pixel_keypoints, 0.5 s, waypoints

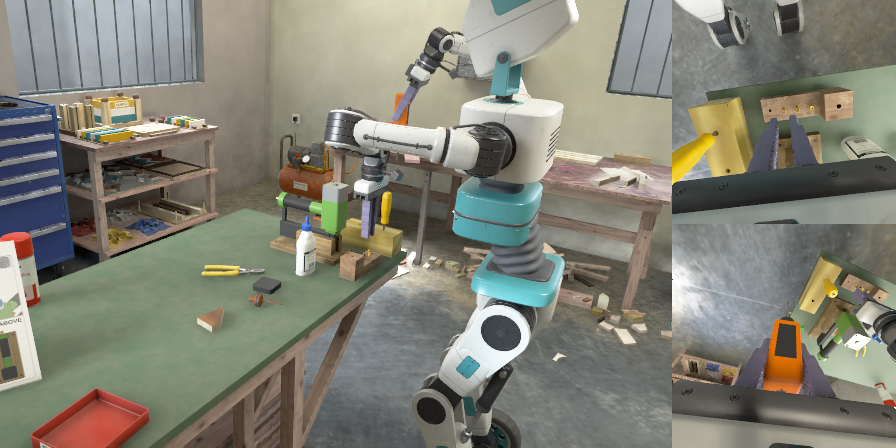R 198 -345 1720, -45 78 43, -32 31 -89, 42. L 95 25 1605, -5 94 35, -52 27 -81, 19. Base. Camera 1429, 5 -94 -35

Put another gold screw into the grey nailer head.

R580286500563335497559338502 L535472506529531506535525506
